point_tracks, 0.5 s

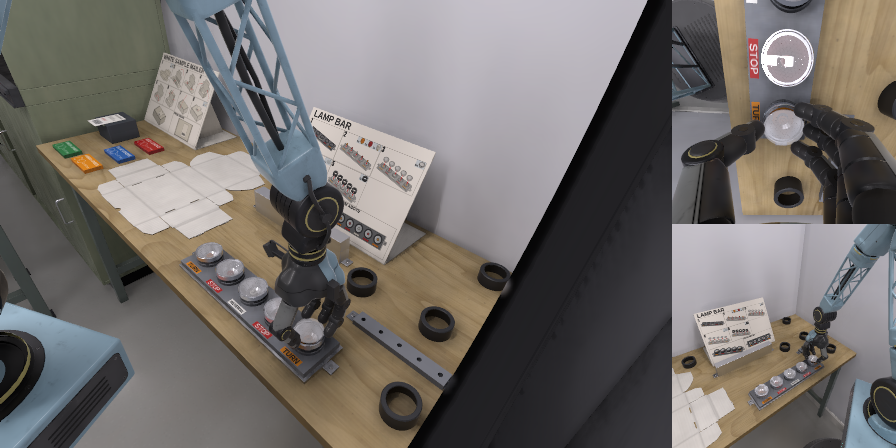R -50 190 709, -3 80 59, 68 -42 60, 52, tips 0 -38 175, 30 21 178, 0 36 178, -30 21 178. Camera 1487, 4 -81 -58
0: (307.2, 278.7, 0.637)
1: (294.0, 336.3, 0.687)
2: (321.7, 313.9, 0.730)
3: (0.000, -0.038, 0.175)
4: (0.030, 0.021, 0.178)
5: (0.000, 0.036, 0.178)
6: (-0.030, 0.021, 0.178)

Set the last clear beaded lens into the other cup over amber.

0: (306.9, 278.2, 0.637)
1: (296.7, 333.5, 0.692)
2: (318.8, 315.7, 0.726)
3: (0.000, -0.031, 0.174)
4: (0.030, 0.017, 0.177)
5: (0.000, 0.030, 0.177)
6: (-0.030, 0.019, 0.177)
